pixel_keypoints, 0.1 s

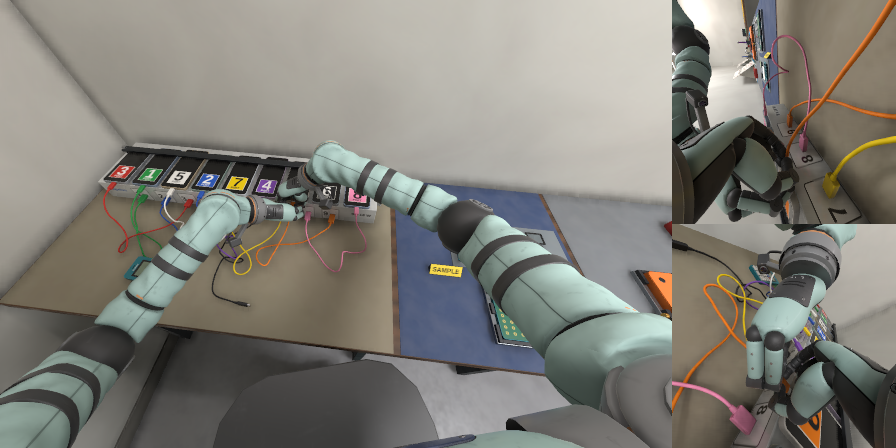R -118 -47 653, -5 48 88, -99 -10 0, 2, tips 14 29 90, 15 49 92, 5 38 53. L -117 -36 642, 10 -18 98, -99 -7 9, 0, tips 15 -31 89, 16 -46 91, 5 -37 62. Base. Head -9 46. Camera 1331, 2 -58 -82

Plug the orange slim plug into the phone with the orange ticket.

R450430501459473500454472500t501514492i503487492m500500500 L441487503451476503461478502t500499501i500498501m500500501
